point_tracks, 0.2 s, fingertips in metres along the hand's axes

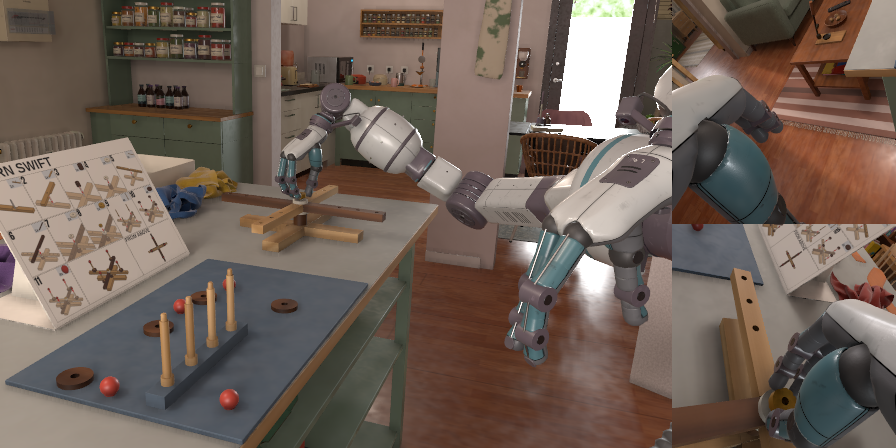R -90 -86 1576, -1 96 29, -84 14 -53, 20, tips 22 38 153, 34 77 154, 8 79 154. L 230 91 563, -3 96 28, 90 -10 43, 119, tips 21 14 152, 30 -130 154, 6 -130 154. Base. Camera 1331, 3 -96 -28
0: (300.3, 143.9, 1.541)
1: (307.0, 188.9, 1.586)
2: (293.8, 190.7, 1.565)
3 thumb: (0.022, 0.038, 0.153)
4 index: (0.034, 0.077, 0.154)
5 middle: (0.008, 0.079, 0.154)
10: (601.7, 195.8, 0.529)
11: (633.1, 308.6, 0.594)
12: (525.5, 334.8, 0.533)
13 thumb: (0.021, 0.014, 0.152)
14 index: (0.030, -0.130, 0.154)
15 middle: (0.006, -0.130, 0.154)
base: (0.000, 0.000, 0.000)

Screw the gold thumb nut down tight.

0: (300.4, 144.8, 1.542)
1: (304.7, 190.7, 1.577)
2: (295.3, 190.6, 1.575)
3 thumb: (0.023, 0.053, 0.149)
4 index: (0.032, 0.070, 0.152)
5 middle: (0.008, 0.072, 0.152)
10: (600.8, 196.0, 0.529)
11: (632.4, 308.8, 0.594)
12: (524.6, 334.9, 0.533)
